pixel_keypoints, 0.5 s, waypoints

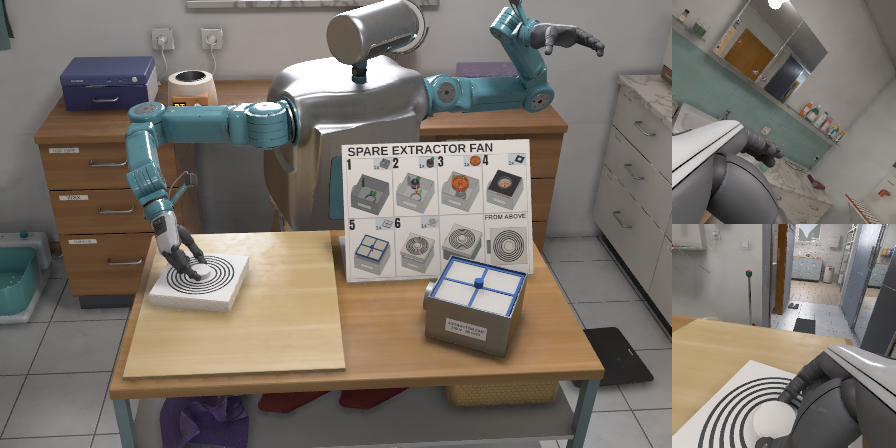R -293 95 1551, 59 72 37, -9 51 -85, 24, tips 15 20 124, 15 72 125, 7 44 69. L 539 -395 1647, 4 60 -80, -100 6 -1, 96, tips 15 12 123, 21 -106 124, 4 -106 125. Base. Camera 1818, 1 -86 -52

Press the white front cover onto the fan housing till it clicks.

R325488486365543483362555491t501519496i502482496m500500495 L720208500 B500500500
